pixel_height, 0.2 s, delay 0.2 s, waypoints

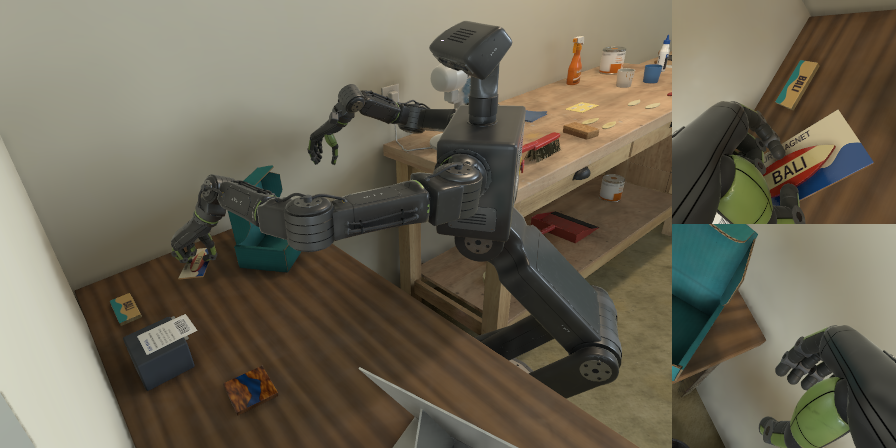R -90 568 1426, 1 100 1, -92 1 38, 43, tips 15 18 124, 21 75 125, 4 75 125, -13 76 122, -28 78 109. L -408 634 986, 1 100 0, 100 -1 5, 17, tips 16 -23 108, 18 -65 110, 6 -45 62, -10 -43 56, -22 -42 51. Base. Camera 778, -5 49 87, 100 10 0

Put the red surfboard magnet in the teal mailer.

R324159211500501500499t500500500i500500500m500500500r500500500l500500500 L219254139500508500485t498495496i502512494m500501501r500501500l501500500 B500500500
